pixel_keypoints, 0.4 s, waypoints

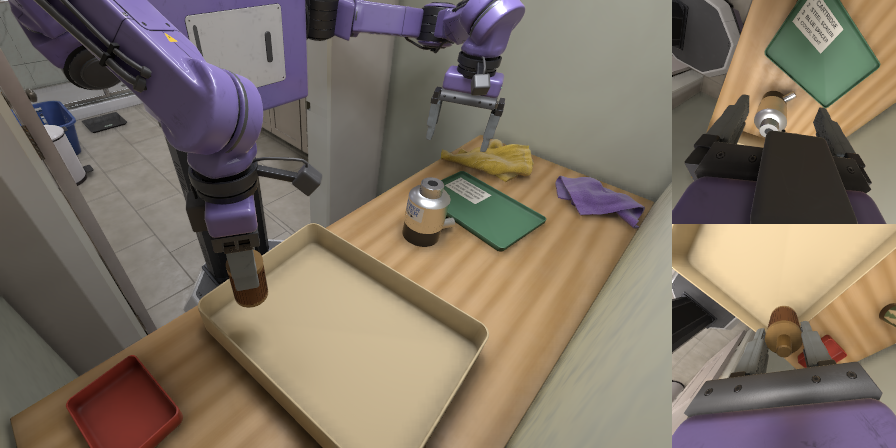R -120 53 465, -2 75 66, 25 64 -73, 46. L 237 -169 692, -3 75 66, 91 29 -29, 94. Camera 511, 2 -75 -66

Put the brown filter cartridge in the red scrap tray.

R236607355294669381272738382 L637275500
